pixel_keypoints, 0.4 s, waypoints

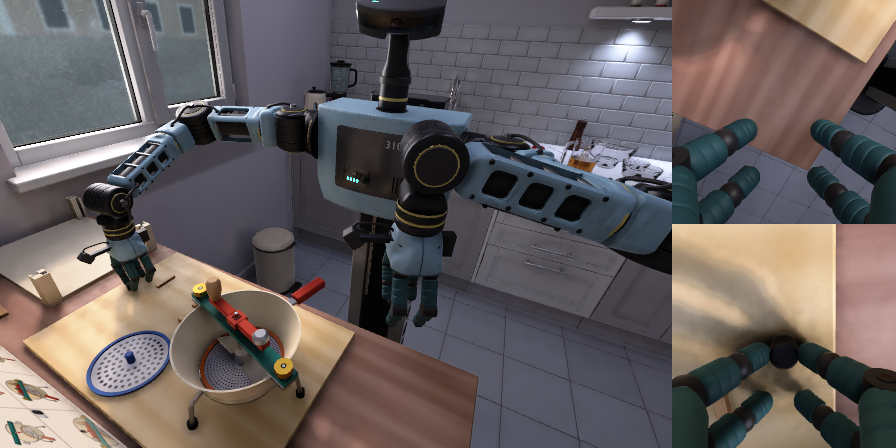R -498 138 796, -4 86 51, -83 -31 46, 16, tips 19 -16 131, 19 16 131, -19 15 131, -19 -16 131. L 96 116 457, -4 86 51, 1 -51 86, 34, tips 19 25 131, 19 -25 131, -19 -25 131, -19 25 131. Base. Camera 1422, 4 -86 -51

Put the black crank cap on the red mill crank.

R286505466303571472299566463t500515493i500479490m500481492r500518492 L579514500562598504568642495t501500501i500500500m500500500r500500500 B500500500
